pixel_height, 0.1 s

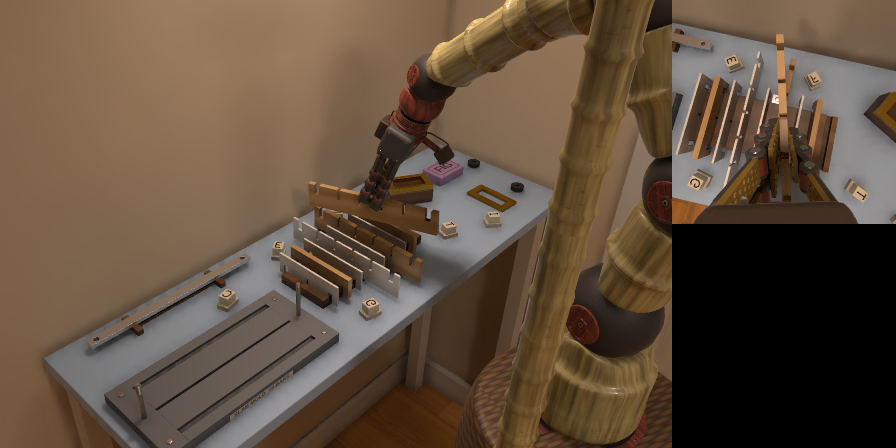R 87 697 1129, -30 94 18, 47 -2 88, 9. Camera 834, 1 56 83, 100 -2 0

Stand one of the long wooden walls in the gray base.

R352206137497478498491
